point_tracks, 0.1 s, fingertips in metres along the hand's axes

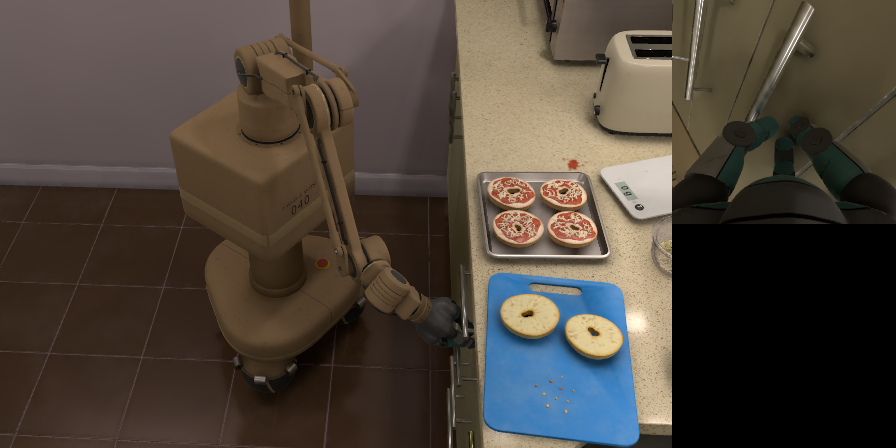R 276 242 1808, 78 49 38, 62 -54 -57, 17, tips 0 -18 120, 15 8 123, -18 10 123. Camera 2094, -3 -74 -68
0: (421.7, 310.3, 1.762)
1: (457.1, 339.4, 1.819)
2: (469.1, 331.4, 1.798)
3 thumb: (0.000, -0.018, 0.120)
4 index: (0.015, 0.008, 0.123)
5 middle: (-0.018, 0.010, 0.123)

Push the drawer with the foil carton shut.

0: (422.5, 310.4, 1.761)
1: (458.3, 339.2, 1.817)
2: (469.5, 331.8, 1.797)
4 index: (0.014, 0.009, 0.122)
5 middle: (-0.015, 0.008, 0.123)
